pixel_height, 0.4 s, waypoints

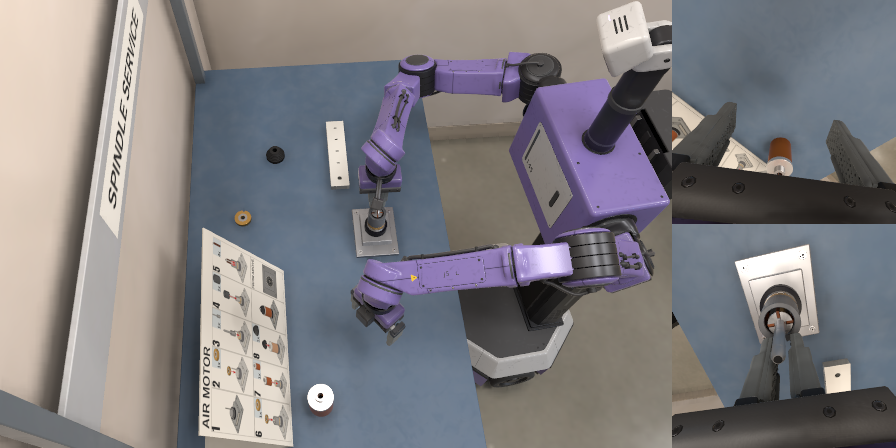R 102 1222 720, 0 100 0, -100 0 -6, 16. L 83 1160 393, 0 100 0, 67 0 -75, 94. Base. Camera 1354, 0 88 47, 100 0 0

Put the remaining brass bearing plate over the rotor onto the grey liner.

R378182213500500500500 L374319194 B500500500
